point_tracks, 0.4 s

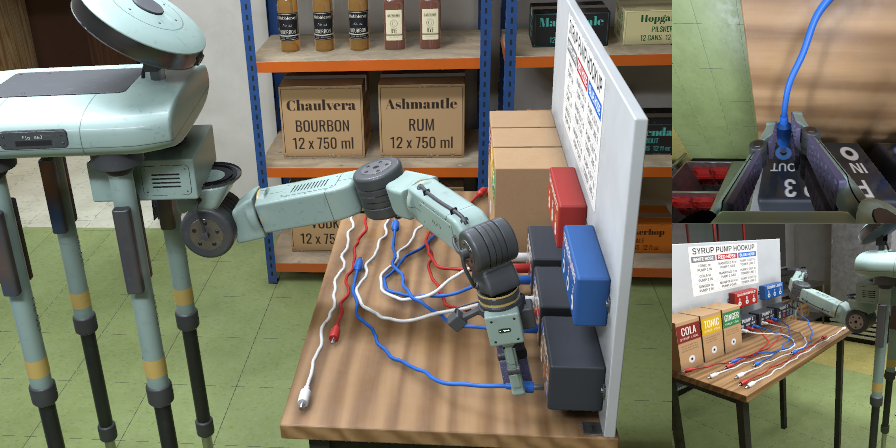R 289 249 1367, 25 89 39, 12 -43 90, 17. Base. Camera 889, -5 -90 -42
0: (502.3, 315.1, 1.320)
1: (516.5, 385.4, 1.350)
2: (515.0, 371.8, 1.383)
base: (0.000, 0.000, 0.000)

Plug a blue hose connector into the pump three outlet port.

0: (507.5, 316.0, 1.319)
1: (521.2, 383.1, 1.357)
2: (520.2, 375.6, 1.375)
